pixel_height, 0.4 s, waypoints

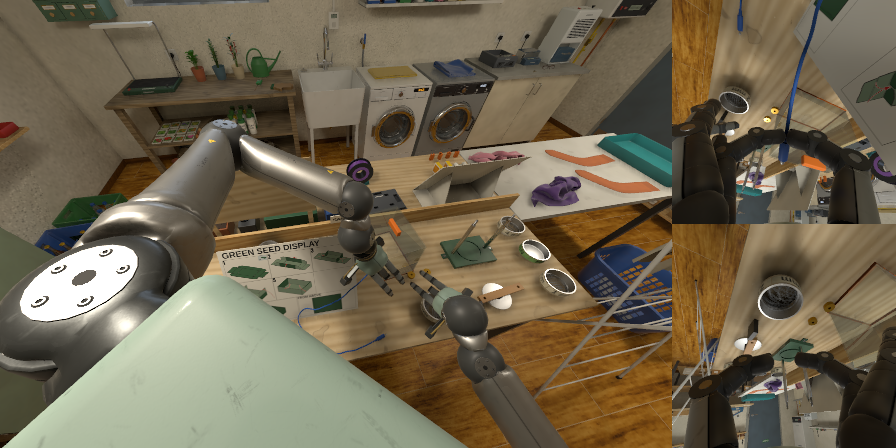R 325 649 233, 33 85 41, -72 -6 69, 21, tips 0 -20 129, 23 103 129, 0 19 131, -23 103 129. L 116 594 315, 32 93 17, -62 7 78, 0, tips 0 12 129, 23 -77 145, 0 -6 131, -23 -77 145. Base. Camera 837, 0 78 63, 100 0 0

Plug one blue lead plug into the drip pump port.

R416314145489536525500t500500500i500500500m500500500r500500500 L375250283506474485501t500490494i500499500m500515490r500500500 B500500500
